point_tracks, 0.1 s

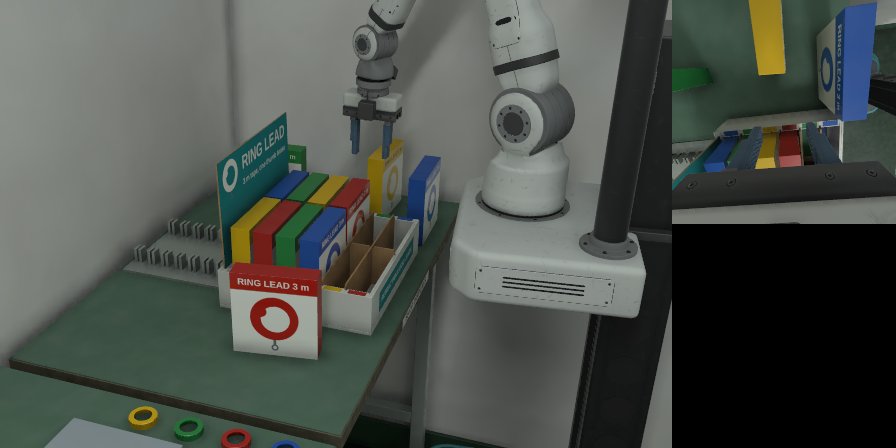R 71 -153 1680, -2 90 43, 93 18 -32, 54. Base. Camera 772, 1 -90 -43
0: (372.1, 92.3, 1.628)
1: (352.6, 146.2, 1.692)
2: (386.8, 151.6, 1.669)
base: (0.000, 0.000, 0.000)

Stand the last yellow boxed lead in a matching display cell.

0: (379.1, 88.6, 1.692)
1: (360.6, 140.8, 1.756)
2: (393.5, 145.7, 1.732)
